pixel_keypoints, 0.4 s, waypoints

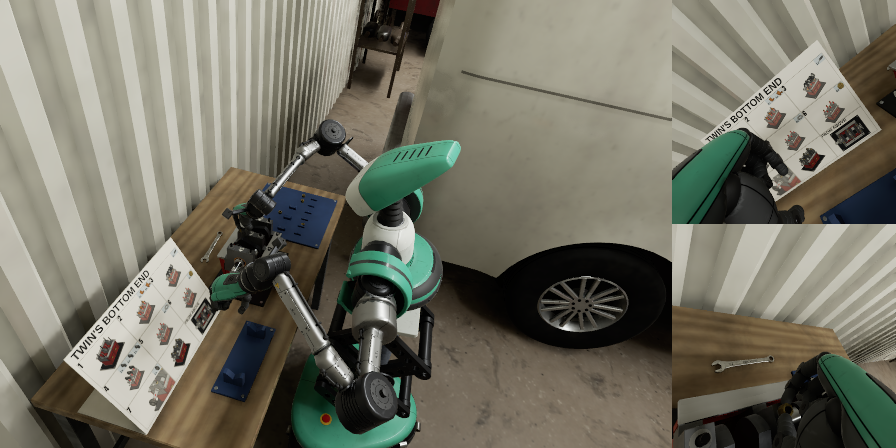R -316 25 1377, -16 76 63, -56 -60 57, 2, tips 14 35 106, 19 58 109, 7 45 63, -10 42 56, -22 42 51. L -258 203 1009, -14 77 63, 96 26 -10, 22, tips 15 -21 124, 15 -73 125, 6 -43 74, -10 -40 66, -21 -39 60. Base. Camera 1112, 14 -76 -63

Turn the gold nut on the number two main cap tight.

R406467500408513498404504502t500498500i500502500m500500500r500500501l500500500 L394571500t500500500i500500500m500500499r500500500l500500500 B500500500
